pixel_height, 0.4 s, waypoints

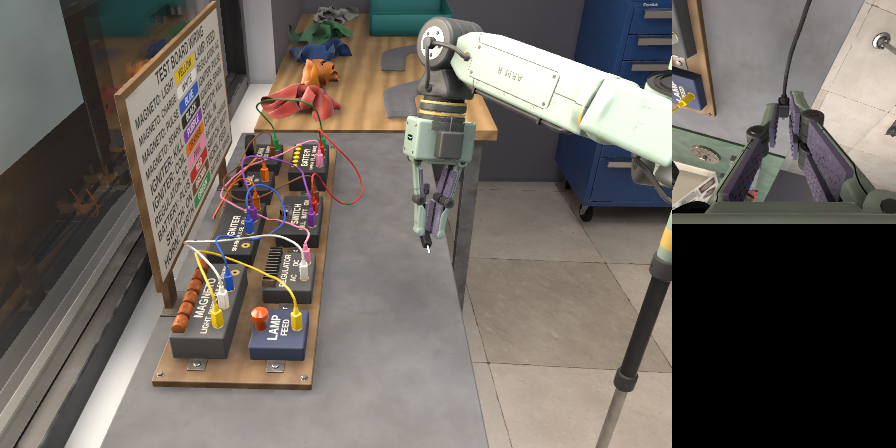R 125 455 740, -10 95 -29, 97 16 18, 11. Base. Camera 594, -1 52 85, 100 2 0

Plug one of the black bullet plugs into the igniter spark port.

R374179199538473524489
